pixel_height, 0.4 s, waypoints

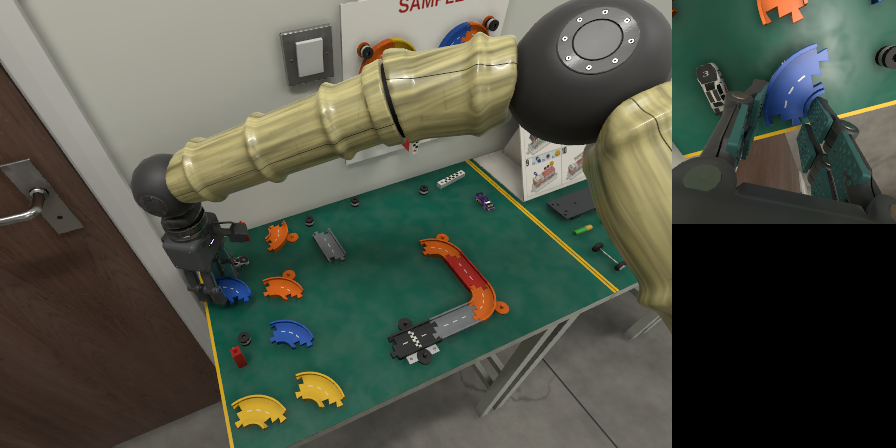R -244 540 381, 1 100 0, -19 0 -98, 41. Base. Camera 583, -4 72 69, 100 5 0

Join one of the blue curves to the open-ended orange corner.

R271265067499452501496 B500500500
